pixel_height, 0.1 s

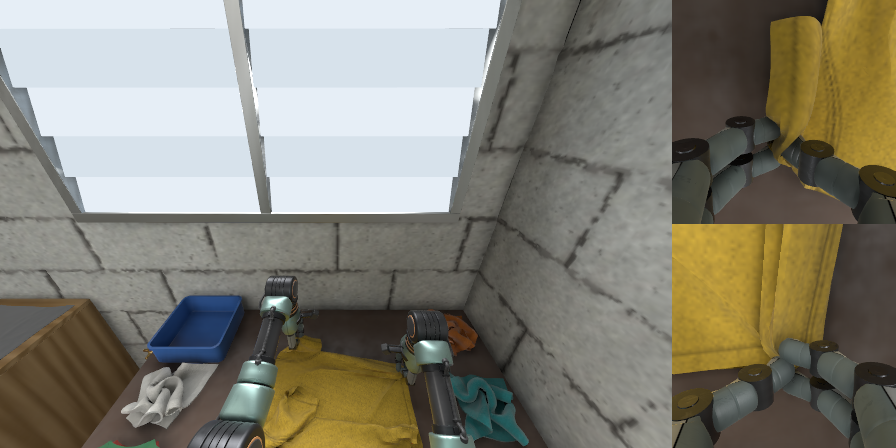R 194 675 371, -4 99 14, 0 -14 99, 0, tips 0 -2 141, 12 5 145, -12 5 144. L -124 662 456, 8 99 7, 0 7 -100, 0, tips 0 5 141, 12 -7 144, -12 -8 145. Base. Head 0 28. Camera 711, 0 47 88, 100 0 0

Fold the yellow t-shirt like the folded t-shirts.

R403371039503500501500t500520487i500481490m500481490 L295341058501500498500t500480487i500519490m500520490 B500500500 E500501
